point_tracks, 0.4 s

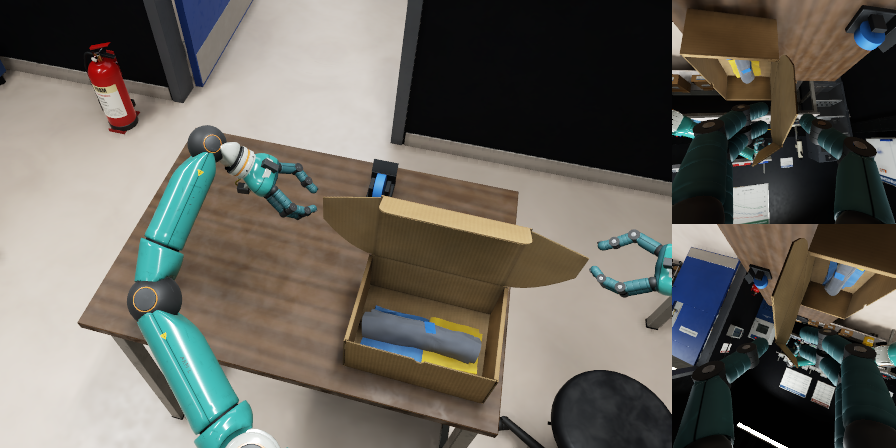R 490 65 990, -75 -12 65, -32 93 -20, 34, tips 0 -26 145, 12 25 146, -12 25 146. L -56 -53 1119, 78 41 47, 14 -85 50, 35, tips 0 27 145, 12 -25 147, -12 -26 147. Base. Camera 1184, 1 -60 -80
0: (678.7, 270.0, 0.912)
1: (605.7, 244.8, 0.995)
2: (599.2, 272.7, 0.984)
3: (0.000, -0.026, 0.145)
4: (0.012, 0.025, 0.146)
5: (-0.012, 0.025, 0.146)
10: (258.5, 171.4, 1.062)
11: (310.0, 186.6, 1.132)
12: (305.6, 208.7, 1.105)
13: (0.000, 0.027, 0.145)
14: (0.012, -0.025, 0.147)
15: (-0.012, -0.026, 0.147)
base: (0.000, 0.000, 0.000)

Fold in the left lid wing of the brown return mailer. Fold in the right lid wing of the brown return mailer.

0: (680.3, 267.4, 0.927)
1: (609.0, 247.1, 1.019)
2: (602.5, 272.8, 1.001)
4: (0.012, 0.026, 0.146)
5: (-0.012, 0.025, 0.147)
10: (258.9, 172.1, 1.064)
11: (310.9, 185.1, 1.134)
12: (307.3, 207.3, 1.107)
13: (0.000, 0.027, 0.146)
14: (0.012, -0.025, 0.146)
